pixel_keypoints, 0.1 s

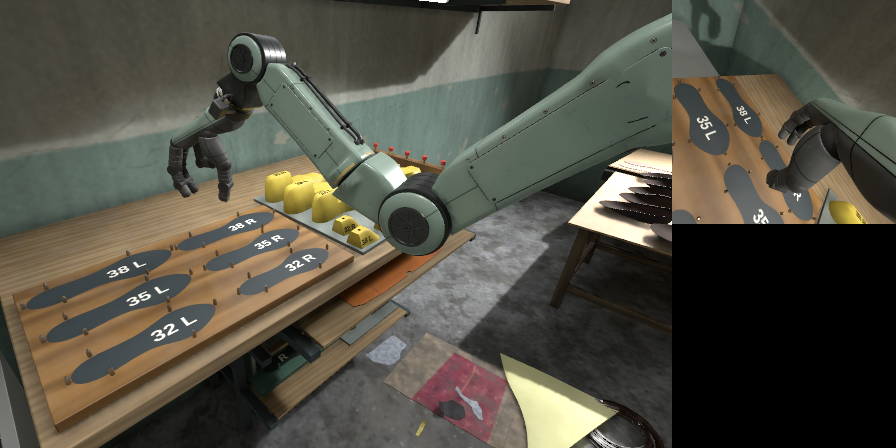R -248 -66 684, -2 88 48, -94 -18 28, 58, tips 20 18 149, 31 95 150, 8 94 150, -13 48 80. Base. Camera 444, 2 -88 -48

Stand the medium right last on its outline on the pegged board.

R359353499387452499353443499t500500500i500500500m500500500r500501500 B537498443
